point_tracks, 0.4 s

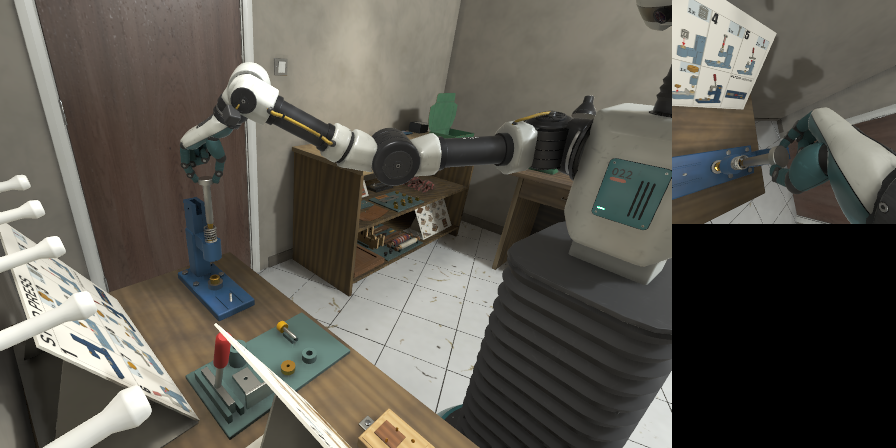R -283 -101 766, -8 82 57, -100 -3 -9, 15, tips 15 26 124, 15 67 125, 7 45 62, -10 43 56, -22 41 51. Base. Camera 559, 7 -90 -42
0: (196.4, 122.0, 0.697)
1: (212.7, 176.7, 0.767)
2: (196.1, 176.0, 0.764)
3: (0.015, 0.026, 0.124)
4: (0.015, 0.067, 0.125)
5: (0.007, 0.045, 0.062)
6: (-0.010, 0.043, 0.056)
7: (-0.022, 0.041, 0.051)
base: (0.000, 0.000, 0.000)

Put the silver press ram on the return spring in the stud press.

0: (197.5, 137.3, 0.710)
1: (210.0, 189.6, 0.779)
2: (200.4, 189.2, 0.777)
3: (0.016, 0.041, 0.120)
4: (0.017, 0.052, 0.121)
7: (-0.021, 0.041, 0.051)
